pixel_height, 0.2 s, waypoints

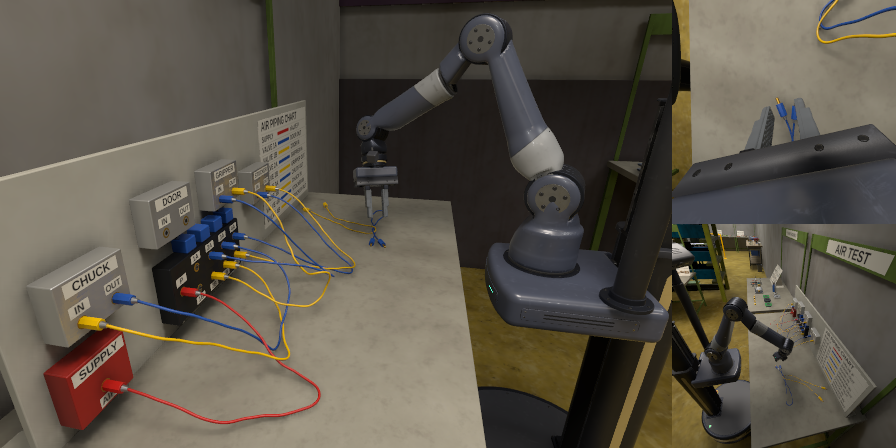R 110 361 999, 6 92 -38, -99 0 -15, 30. Base. Camera 458, 0 37 93, 100 0 0

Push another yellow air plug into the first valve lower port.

R381224059486489498500 B500499500
